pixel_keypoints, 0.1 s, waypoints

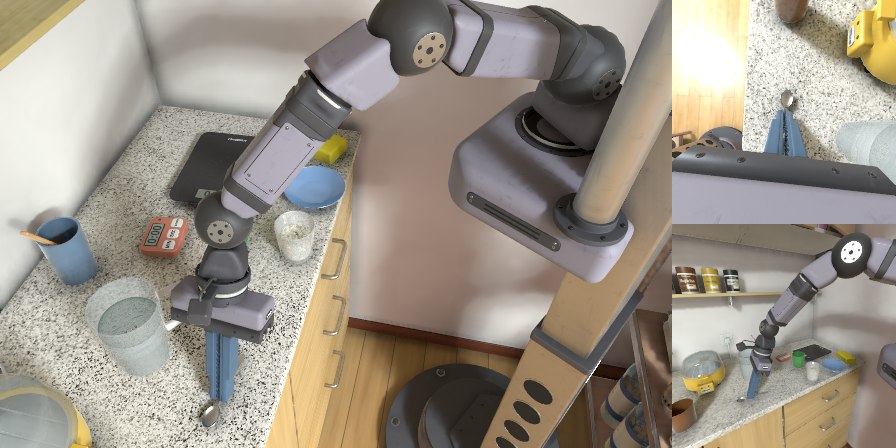R -164 237 801, -10 89 45, -95 -22 21, 4. Camera 764, 0 -69 -72

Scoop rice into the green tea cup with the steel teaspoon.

R388643505400749502374737507
